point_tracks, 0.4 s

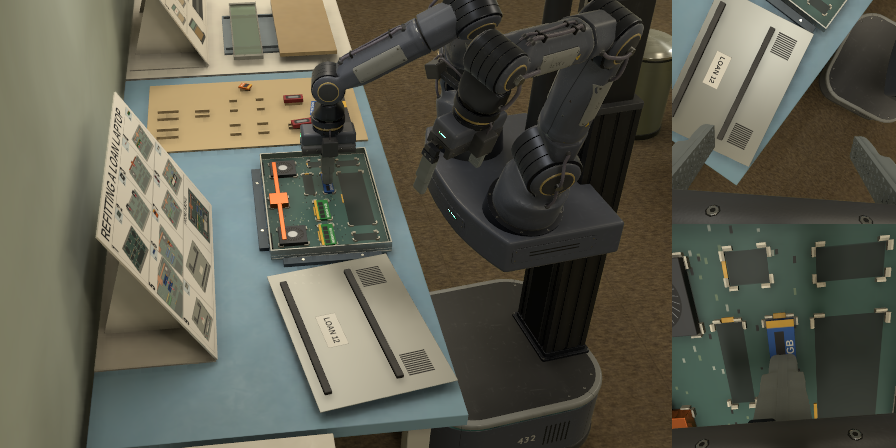R -18 -100 1953, -1 80 60, 99 -6 11, 0. L 176 -82 1427, -19 63 75, 78 -37 51, 110. Base. Camera 1907, 1 -80 -60
0: (326.9, 127.2, 1.881)
1: (321.7, 176.2, 1.951)
2: (331.1, 175.7, 1.954)
10: (471.9, 114.7, 1.337)
11: (477.6, 156.3, 1.460)
12: (417.8, 184.7, 1.394)
base: (0.000, 0.000, 0.000)

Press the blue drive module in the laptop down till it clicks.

0: (326.4, 125.0, 1.881)
1: (321.6, 174.1, 1.952)
2: (330.9, 173.4, 1.954)
10: (470.8, 115.0, 1.337)
11: (476.7, 156.5, 1.460)
12: (416.8, 185.1, 1.394)
